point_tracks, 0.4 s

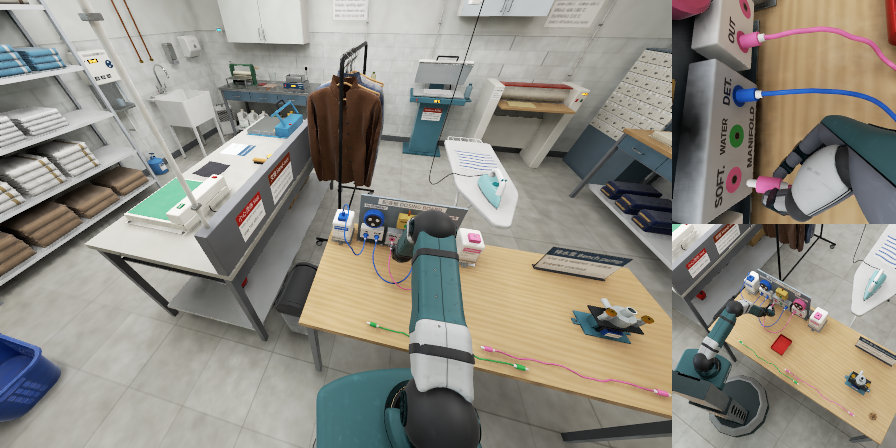R 276 119 1102, -28 -31 91, 56 72 42, 6, tips 14 30 125, 16 57 125, 7 45 62. Base. Camera 1726, 0 -72 -69
0: (405.0, 258.2, 0.993)
1: (390.0, 245.3, 1.097)
2: (392.4, 248.9, 1.107)
3: (0.014, 0.030, 0.125)
4: (0.016, 0.057, 0.125)
5: (0.007, 0.045, 0.062)
base: (0.000, 0.000, 0.000)

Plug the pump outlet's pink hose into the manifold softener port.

0: (405.5, 254.1, 1.000)
1: (390.5, 243.8, 1.108)
2: (392.4, 246.7, 1.115)
3: (0.017, 0.047, 0.120)
4: (0.019, 0.040, 0.119)
5: (0.007, 0.045, 0.063)
